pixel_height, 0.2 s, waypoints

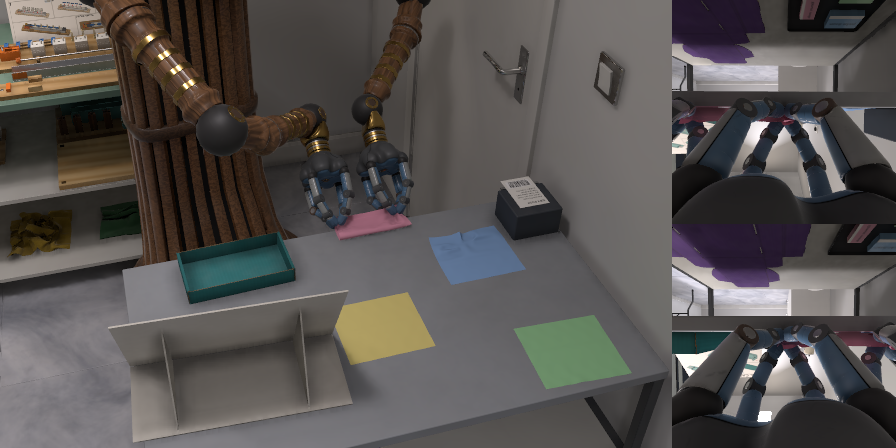R -7 1280 1612, 23 52 -82, 78 -60 -16, 3, tips 0 -11 177, 12 -2 177, -1 12 177, -12 1 177. L 137 1279 1653, 23 53 -82, 58 60 55, 5, tips 0 13 177, 13 1 176, -1 -11 176, -13 -1 176. Base. Camera 1296, 0 62 78, 100 1 0

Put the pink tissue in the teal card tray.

R333207066514500504497t500505497i491501495m502491495r507499496 L393196067513500503495t500497498i494499497m501507496r507501496 B500500500
